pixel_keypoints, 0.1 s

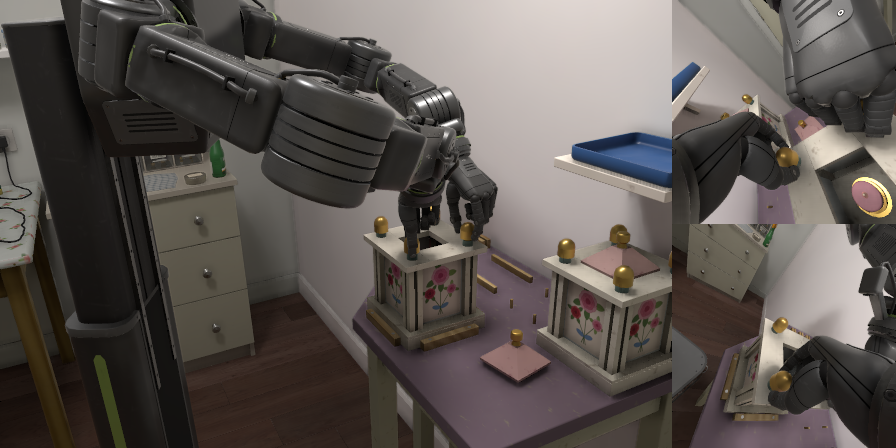R 117 33 910, 6 94 35, 5 -35 94, 13, tips 12 22 104, 13 60 105, 6 36 62, -8 33 55, -18 33 49. L 211 10 950, 5 92 40, -55 -31 78, 12, tips 13 -23 104, 13 -59 105, 6 -36 61, -8 -34 55, -18 -33 49. Base. Camera 555, -6 -93 -37

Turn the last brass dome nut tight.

R573416498577529509572522495t501513496i501485496m500500498r500501498l500500498 L632400500625504491636508505t502484495i502517495m500500498r500500497l501500498 B500500500
